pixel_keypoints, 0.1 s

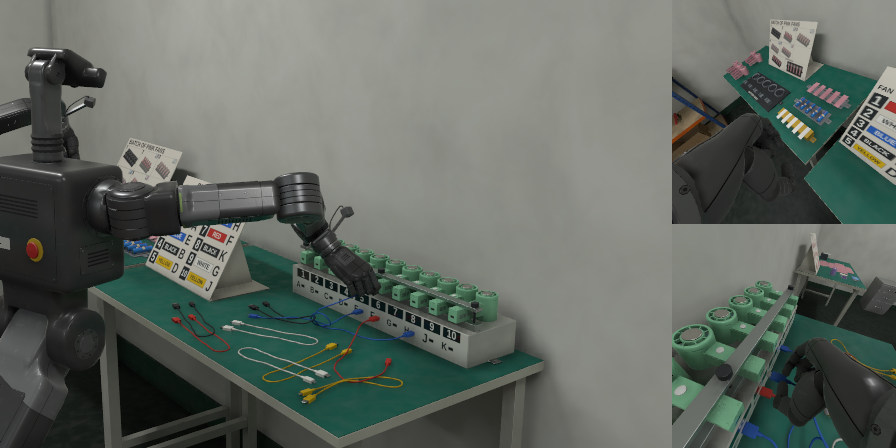R 79 170 2085, 34 81 48, 63 18 -76, 2, tips 18 34 106, 19 57 108, 7 45 66, -10 42 58, -22 41 53. L -721 -156 2433, 29 93 22, 30 13 -94, 14, tips 17 -27 107, 17 -67 108, 7 -44 74, -10 -40 66, -21 -39 59. Base. Camera 776, 1 -97 -25

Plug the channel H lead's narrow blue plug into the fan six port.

R517543503532602500536604503t500503499i501495497m500500500r500500500l500500500 L230356500245417498245416502t500501500i500500500m500500500r500500500l500500500
